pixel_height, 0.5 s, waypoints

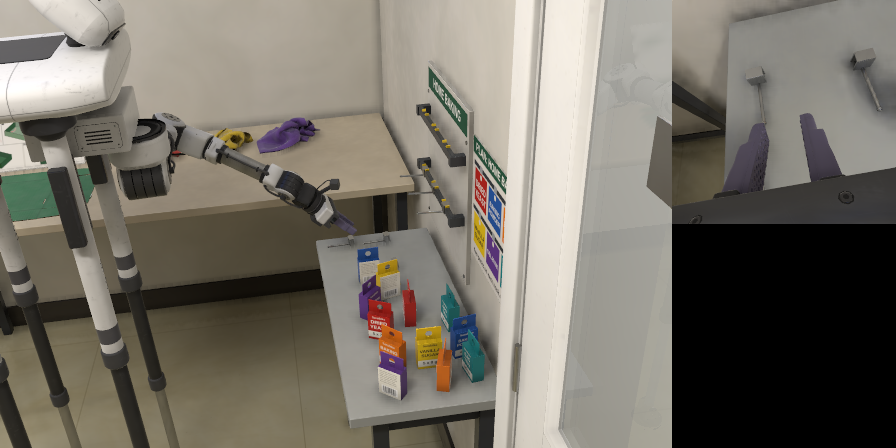R -29 1009 1802, 70 70 13, 18 0 -98, 30. Base. Camera 1093, -3 48 87, 100 7 0

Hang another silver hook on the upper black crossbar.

R339232045500498499500
